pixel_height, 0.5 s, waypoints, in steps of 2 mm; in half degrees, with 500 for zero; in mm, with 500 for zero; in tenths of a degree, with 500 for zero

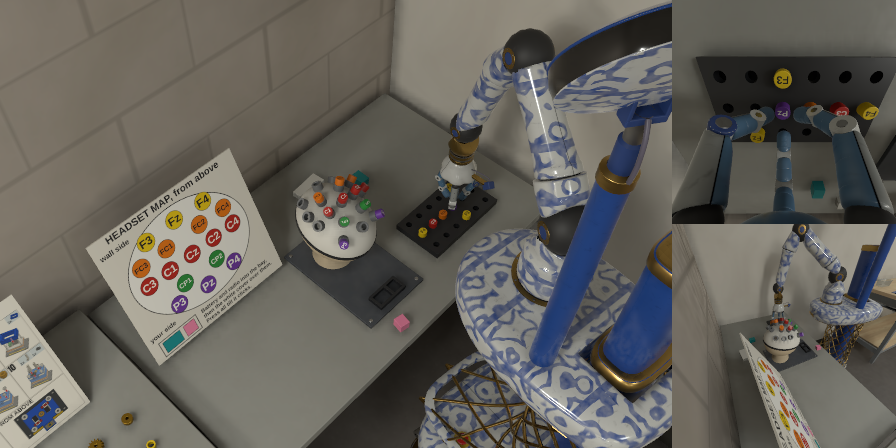R 289 1530 1276, 0 100 -1, -96 0 -28, 27, tips 0 -21 147, 19 11 147, -19 11 146. Base. Camera 2331, -1 79 61, 100 1 0

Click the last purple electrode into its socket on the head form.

R452203387501500499499t500501499i499500499m500500500 B500500500
